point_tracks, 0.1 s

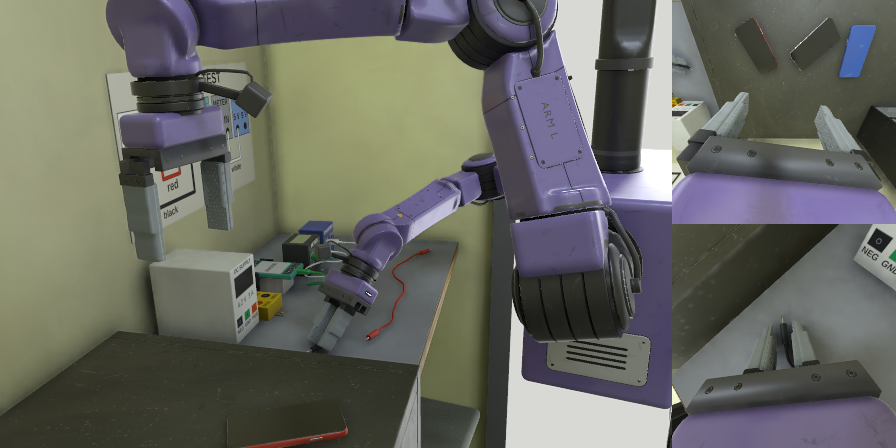R -27 204 1036, -50 85 -19, -63 -19 76, 25. L -151 8 596, 4 96 29, -46 28 -84, 94. Base. Camera 512, -5 -96 -29
0: (353.1, 279.7, 1.059)
1: (327.8, 342.8, 1.019)
2: (312.4, 334.1, 1.053)
10: (171.7, 111.7, 0.561)
11: (145.5, 248.4, 0.547)
12: (221.3, 216.0, 0.644)
base: (0.000, 0.000, 0.000)

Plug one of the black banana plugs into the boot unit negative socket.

0: (353.2, 279.7, 1.059)
1: (323.5, 340.3, 1.028)
2: (316.7, 336.5, 1.043)
10: (171.8, 111.7, 0.561)
11: (145.5, 248.3, 0.547)
12: (221.3, 215.9, 0.644)
